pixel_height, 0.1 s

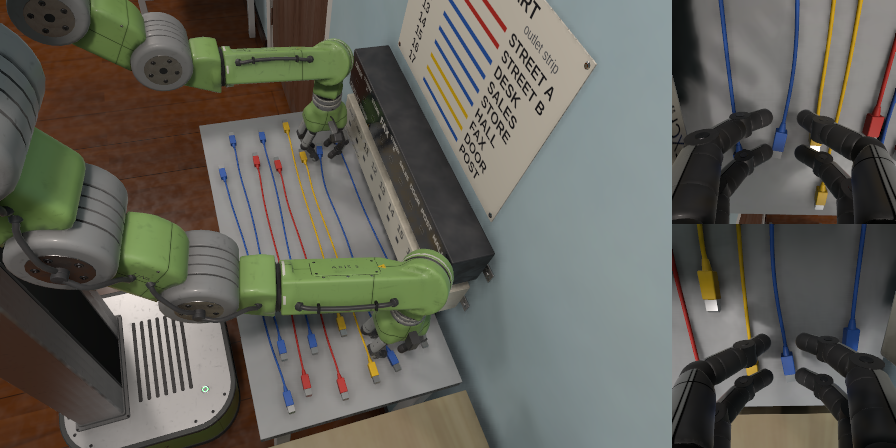R 185 882 314, 0 100 0, 96 0 28, 21, tips 18 -19 146, 18 18 147, -18 18 147, -18 -19 146. L 51 882 770, 0 100 0, -96 0 -28, 21, tips 18 19 147, 18 -18 147, -18 -18 147, -18 18 146. Base. Camera 925, 8 84 54, 100 -10 0

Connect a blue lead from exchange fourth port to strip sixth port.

R389341037501495499501t500500500i500500500m500500500r500500500 L320149038500506498501t500500500i500500500m500500500r500500501 B500500500
